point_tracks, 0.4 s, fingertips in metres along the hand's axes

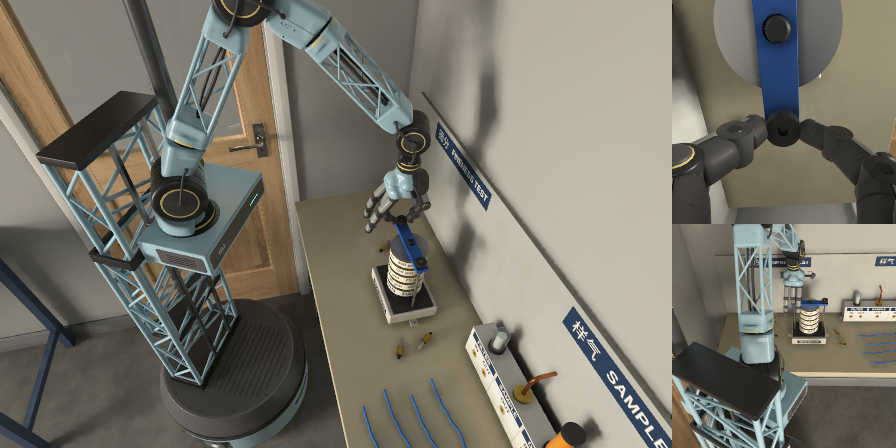R 186 -19 1175, 2 70 71, -99 9 -7, 23, tips 0 -25 175, 30 100 175, 0 21 177, -30 94 176. Base. Camera 1093, -2 -70 -71
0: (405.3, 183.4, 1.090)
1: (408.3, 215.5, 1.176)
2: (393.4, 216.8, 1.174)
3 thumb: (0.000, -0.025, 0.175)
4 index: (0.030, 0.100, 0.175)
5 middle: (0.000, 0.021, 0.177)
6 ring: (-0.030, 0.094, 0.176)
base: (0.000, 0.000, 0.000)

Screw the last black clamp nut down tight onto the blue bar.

0: (404.6, 183.2, 1.089)
1: (407.4, 215.3, 1.176)
2: (392.8, 216.8, 1.173)
3 thumb: (0.000, -0.026, 0.175)
4 index: (0.030, 0.099, 0.175)
5 middle: (0.000, 0.022, 0.177)
